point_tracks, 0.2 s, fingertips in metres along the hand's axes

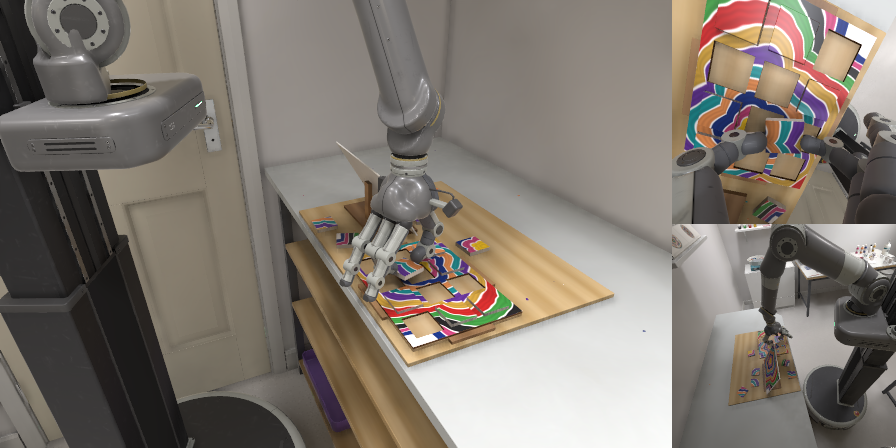R 122 75 813, 2 91 41, -78 27 -56, 40, tips 0 -33 158, 30 108 169, 0 30 160, -30 108 170. Base. Camera 1369, -4 -88 -48
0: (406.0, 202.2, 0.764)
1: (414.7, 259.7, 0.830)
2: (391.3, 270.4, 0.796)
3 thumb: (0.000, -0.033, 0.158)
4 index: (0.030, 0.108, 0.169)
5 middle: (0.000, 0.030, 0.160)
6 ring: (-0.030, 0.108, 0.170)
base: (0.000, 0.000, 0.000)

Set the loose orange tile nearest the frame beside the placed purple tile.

0: (393.5, 207.8, 0.761)
1: (400.2, 268.1, 0.818)
2: (378.3, 273.1, 0.800)
3 thumb: (0.000, -0.031, 0.157)
5 middle: (0.000, 0.027, 0.159)
6 ring: (-0.030, 0.109, 0.169)
